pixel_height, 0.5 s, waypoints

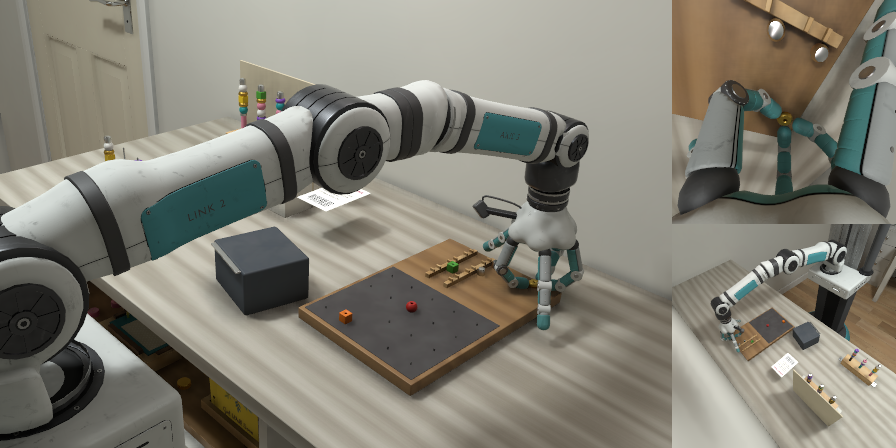R 337 601 972, 4 100 3, 98 -5 17, 21, tips 0 -19 132, 112 -36 130, 11 15 132, -11 15 133, -113 -37 129. Base. Camera 622, 2 46 89, 100 -3 0

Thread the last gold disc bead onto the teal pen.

R533285022500500500492t500503500i501500499m499498500r501497500l500500500 B500500500
